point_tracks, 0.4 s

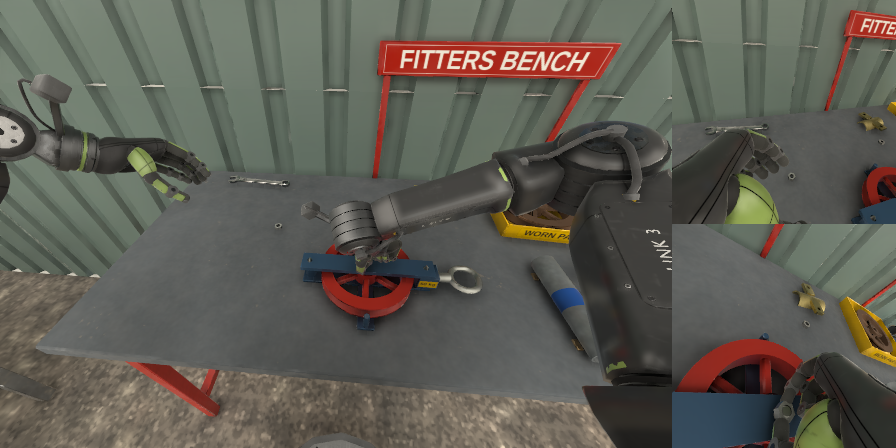R 74 90 555, 0 75 66, 58 -54 61, 5, tips 17 31 107, 20 59 108, 6 43 68, -10 40 61, -21 40 55. L -271 -76 467, 67 58 46, -8 67 -73, 61, tips 15 -9 125, 21 -85 126, 4 -85 125, -12 -85 122, -27 -87 109. Base. Head -7 42. Camera 495, 0 -74 -67
0: (373.6, 222.9, 0.475)
1: (365.0, 266.5, 0.547)
2: (370.6, 259.4, 0.562)
3: (0.017, 0.031, 0.107)
4: (0.020, 0.059, 0.108)
5: (0.006, 0.043, 0.068)
6: (-0.010, 0.040, 0.061)
7: (-0.021, 0.040, 0.055)
10: (124.1, 135.5, 0.411)
11: (180.3, 195.3, 0.437)
12: (201.9, 171.5, 0.496)
13: (0.015, -0.009, 0.125)
14: (0.021, -0.085, 0.126)
15: (0.004, -0.085, 0.125)
16: (-0.012, -0.085, 0.122)
17: (-0.027, -0.087, 0.109)
base: (0.000, 0.000, 0.000)
head: (-0.123, 0.730)

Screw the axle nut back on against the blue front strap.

0: (371.6, 223.3, 0.475)
1: (362.1, 263.7, 0.553)
2: (370.9, 263.2, 0.554)
3: (0.019, 0.040, 0.102)
4: (0.021, 0.048, 0.102)
5: (0.006, 0.043, 0.064)
6: (-0.010, 0.041, 0.057)
7: (-0.021, 0.041, 0.052)
10: (124.2, 135.5, 0.412)
11: (180.2, 195.3, 0.437)
12: (201.8, 171.5, 0.497)
14: (0.021, -0.084, 0.126)
17: (-0.027, -0.086, 0.109)
